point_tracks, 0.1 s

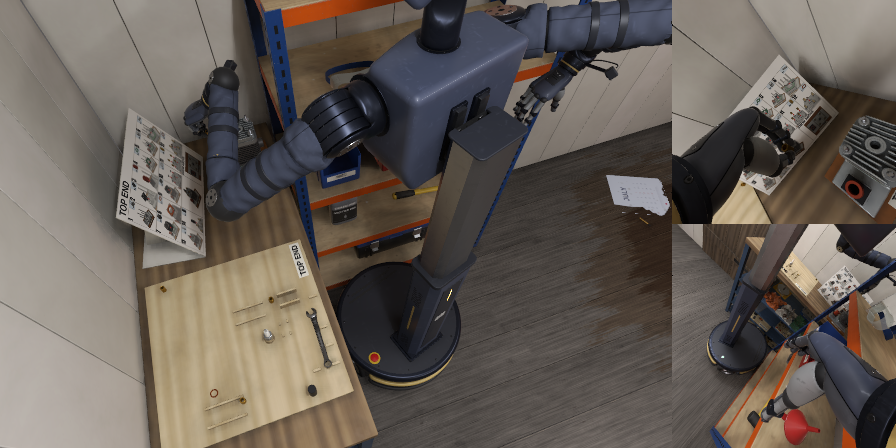R 601 -322 1259, 4 55 83, -88 41 -24, 96, tips 15 -12 123, 21 106 124, 4 106 125, -13 107 122, -28 104 102. L -372 -266 1234, 3 55 83, 99 10 -10, 4, tips 17 -36 123, 24 -56 125, 7 -54 125, -10 -43 56, -22 -42 51. Base. Camera 1135, -4 -55 -83
0: (553.8, 80.6, 1.160)
1: (552.7, 107.5, 1.273)
2: (522.7, 121.3, 1.246)
3: (0.015, -0.012, 0.123)
4: (0.021, 0.106, 0.124)
5: (0.004, 0.106, 0.125)
6: (-0.013, 0.107, 0.122)
7: (-0.028, 0.104, 0.102)
10: (194.1, 98.3, 1.134)
11: (210.7, 131.5, 1.232)
12: (202.8, 130.9, 1.235)
13: (0.017, -0.036, 0.123)
14: (0.024, -0.056, 0.125)
15: (0.007, -0.054, 0.125)
16: (-0.010, -0.043, 0.056)
17: (-0.022, -0.042, 0.051)
base: (0.000, 0.000, 0.000)

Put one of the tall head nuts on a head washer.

0: (553.7, 80.5, 1.160)
1: (552.6, 107.5, 1.274)
2: (522.7, 121.3, 1.246)
10: (199.6, 93.9, 1.154)
11: (215.0, 126.5, 1.254)
12: (208.3, 126.8, 1.254)
13: (0.016, -0.050, 0.118)
14: (0.022, -0.047, 0.122)
15: (0.006, -0.046, 0.121)
